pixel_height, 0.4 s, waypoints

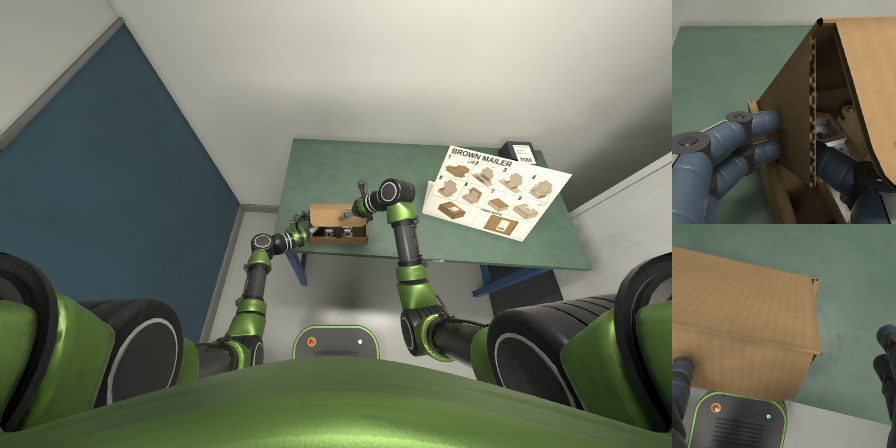R 92 750 446, -2 92 39, 96 -10 27, 126, tips 0 -76 145, 12 74 147, -12 74 147. L -99 831 471, 34 38 86, 93 0 -37, 0, tips 0 6 142, 12 -11 144, -12 -9 144. Base. Head 0 62. Camera 937, 0 88 47, 100 0 0

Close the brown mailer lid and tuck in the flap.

R361212193501501499500t500504502i500500500m500500500 L310217105499499500500t500480487i500517493m500517491 B500501500
